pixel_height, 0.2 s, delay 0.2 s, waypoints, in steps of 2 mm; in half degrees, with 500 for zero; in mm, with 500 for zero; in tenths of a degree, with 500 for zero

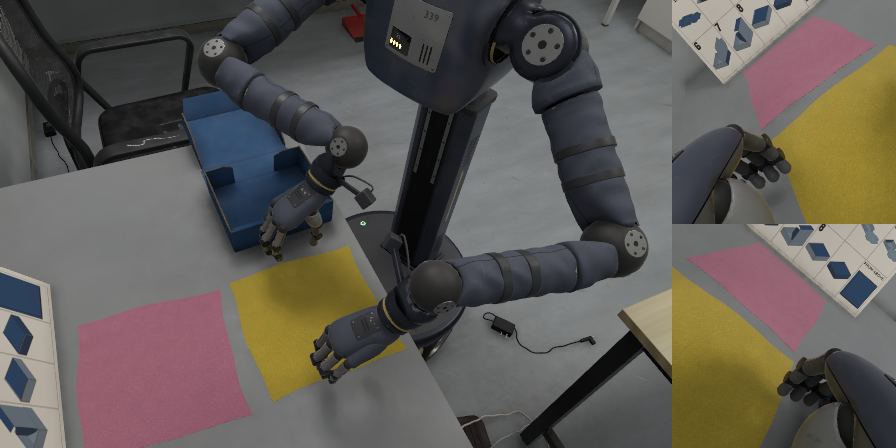R -34 773 578, 0 100 -6, -88 -3 -47, 60, tips 15 8 124, 21 82 125, 4 85 125, -12 88 122, -27 89 109. L 57 776 368, -5 100 4, 95 3 31, 50, tips 15 -14 124, 21 -80 125, 4 -80 125, -13 -80 121, -28 -81 109. Base. Camera 1633, 4 77 64, 100 -6 0

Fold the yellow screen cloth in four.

R294252422500500500489t500508500i500496500m500494500r500493500l500493500 L341354421500501500501t500500500i500500500m500500500r500500500l500500500 B500500501
